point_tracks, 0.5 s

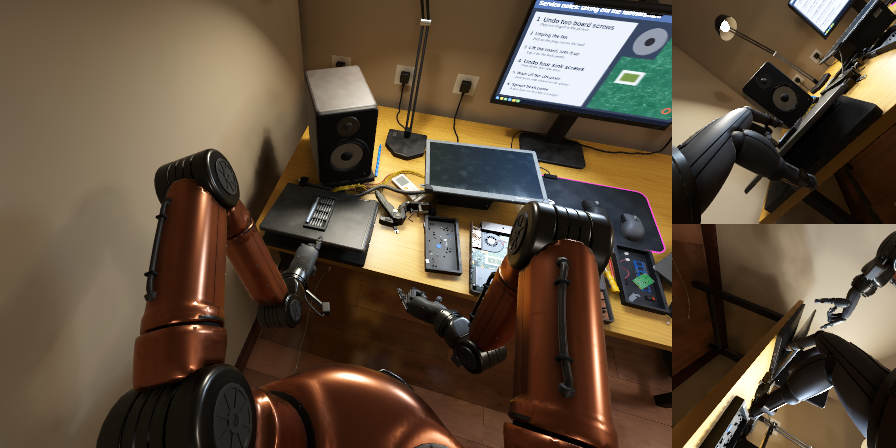R 209 180 827, 18 -31 93, -97 -18 13, 61, tips 12 -11 103, 13 89 104, 5 36 62, -8 34 55. L -52 85 851, 14 5 99, -22 98 -2, 56, tips 12 6 104, 13 -88 104, 5 -36 62, -9 -34 55. Camera 836, 0 -58 -81
0: (420.8, 322.5, 0.715)
1: (434.2, 297.8, 0.822)
2: (401.9, 291.0, 0.833)
3: (0.012, -0.011, 0.103)
4: (0.013, 0.089, 0.104)
5: (0.005, 0.036, 0.062)
6: (-0.008, 0.034, 0.055)
10: (304.1, 258.5, 0.733)
11: (311.8, 270.2, 0.851)
12: (318.1, 241.6, 0.852)
13: (0.012, 0.006, 0.104)
14: (0.013, -0.088, 0.104)
15: (0.005, -0.036, 0.062)
16: (-0.009, -0.034, 0.055)

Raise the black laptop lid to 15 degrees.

0: (420.8, 322.3, 0.715)
1: (434.3, 297.8, 0.822)
2: (401.9, 290.9, 0.833)
10: (307.7, 258.8, 0.729)
11: (313.8, 274.3, 0.844)
12: (320.9, 244.0, 0.851)
13: (0.012, 0.010, 0.103)
14: (0.013, -0.089, 0.104)
15: (0.005, -0.037, 0.062)
